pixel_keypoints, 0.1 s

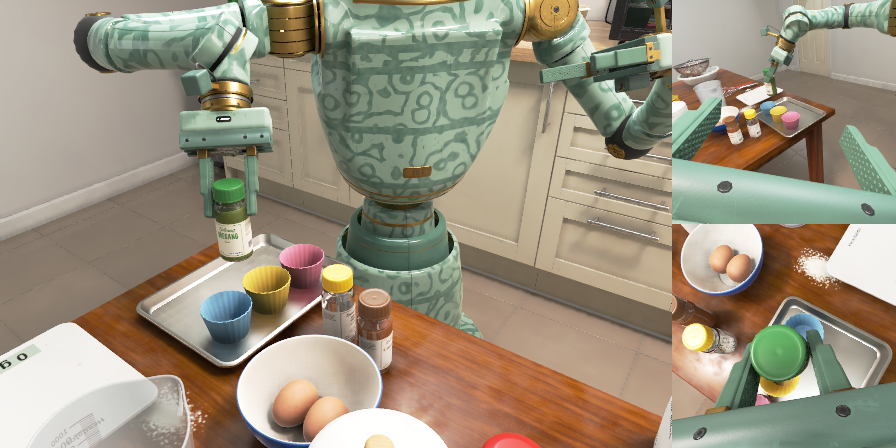R -133 -21 651, 6 99 -11, -100 6 -4, 41. L 342 -224 748, -97 20 -15, -18 -13 98, 110. Camera 470, -3 -87 -49

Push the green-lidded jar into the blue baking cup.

R380348522391482521374484524 L805250500
